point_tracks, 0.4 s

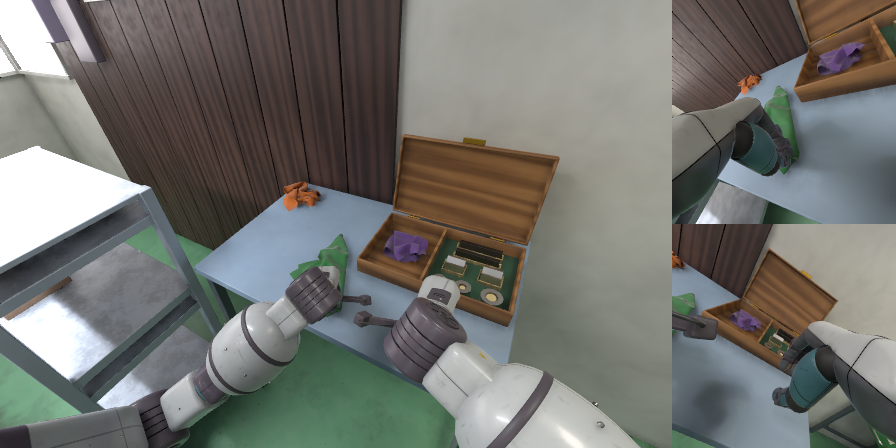R 199 196 648, 20 61 76, 48 -74 47, 34, tips 21 31 153, 30 85 154, 6 85 154. L -10 212 830, 8 72 69, 6 69 -72, 0, tips 19 -50 153, 31 -62 155, 6 -57 152. Base. Camera 1554, -8 -79 -61
0: (433.5, 292.2, 0.556)
1: (426.9, 329.7, 0.636)
2: (435.7, 306.6, 0.661)
3: (0.021, 0.031, 0.153)
4: (0.030, 0.085, 0.154)
5: (0.006, 0.085, 0.154)
10: (326.9, 275.6, 0.747)
11: (331.6, 306.3, 0.823)
12: (331.2, 299.7, 0.837)
13: (0.019, -0.050, 0.153)
14: (0.031, -0.062, 0.155)
15: (0.006, -0.057, 0.152)
base: (0.000, 0.000, 0.000)

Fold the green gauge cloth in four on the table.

0: (434.0, 291.4, 0.556)
1: (427.6, 329.6, 0.634)
2: (436.6, 306.5, 0.659)
10: (328.0, 275.6, 0.745)
11: (332.4, 306.4, 0.821)
12: (331.9, 299.6, 0.836)
13: (0.026, -0.085, 0.137)
14: (0.028, -0.037, 0.142)
15: (0.007, -0.049, 0.148)
